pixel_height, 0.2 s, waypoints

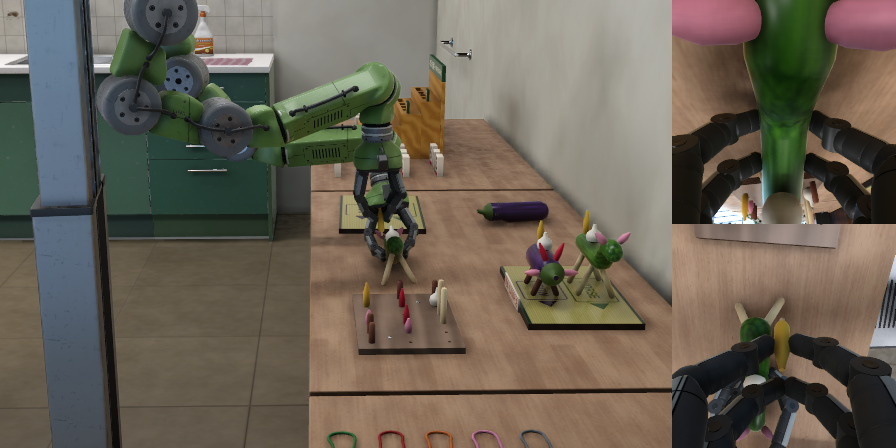R 84 503 1836, 3 100 1, -99 3 -12, 7, tips 18 -13 146, 18 11 146, -18 6 145, -18 -5 146. L 120 612 1929, 11 83 -55, 99 -11 2, 28, tips 19 22 146, 18 -22 146, -18 -22 146, -18 22 146. Base. Camera 646, 0 27 96, 100 0 0

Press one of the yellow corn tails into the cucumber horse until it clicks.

R385204150488509493493t500511495i500484492m500486493r500514493 L393251034500499501485t500478491i500532485m500532485r500468485 B500500500
